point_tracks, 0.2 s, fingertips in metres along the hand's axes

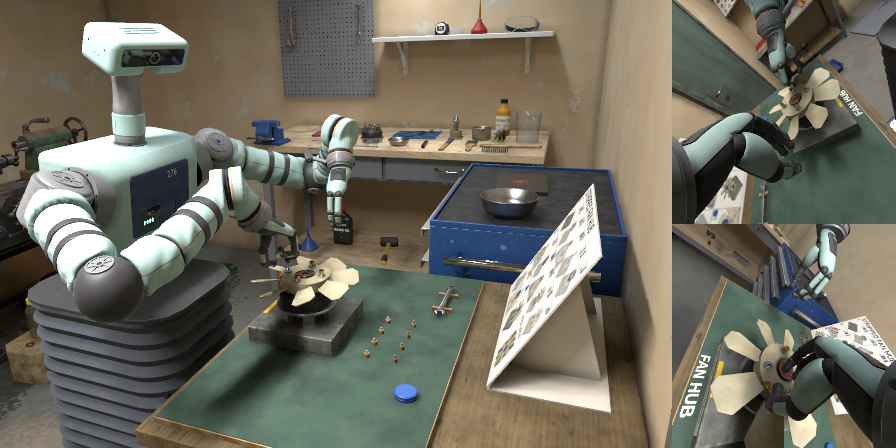R -107 82 1091, 5 95 32, 83 -21 51, 10, tips 15 23 91, 14 55 92, 5 37 62. L 0 -10 1237, 4 95 32, 4 -32 95, 16, tips 13 -25 105, 20 -54 105, 6 -54 105. Base. Camera 583, -4 -95 -32
0: (275.7, 206.6, 1.053)
1: (273.7, 266.7, 1.084)
2: (287.2, 262.9, 1.099)
3 thumb: (0.015, 0.023, 0.091)
4 index: (0.014, 0.055, 0.092)
5 middle: (0.005, 0.037, 0.062)
10: (332.8, 165.8, 1.198)
11: (335.2, 216.0, 1.254)
12: (334.6, 221.0, 1.220)
13 thumb: (0.013, -0.025, 0.105)
14 index: (0.020, -0.054, 0.105)
15 middle: (0.006, -0.054, 0.105)
base: (0.000, 0.000, 0.000)

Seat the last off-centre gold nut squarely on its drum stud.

0: (276.0, 210.1, 1.055)
1: (273.9, 270.0, 1.086)
2: (287.6, 266.1, 1.101)
3 thumb: (0.015, 0.023, 0.090)
10: (332.9, 165.8, 1.198)
11: (335.2, 215.9, 1.254)
12: (334.7, 221.1, 1.220)
13 thumb: (0.012, -0.024, 0.104)
15 middle: (0.005, -0.054, 0.106)
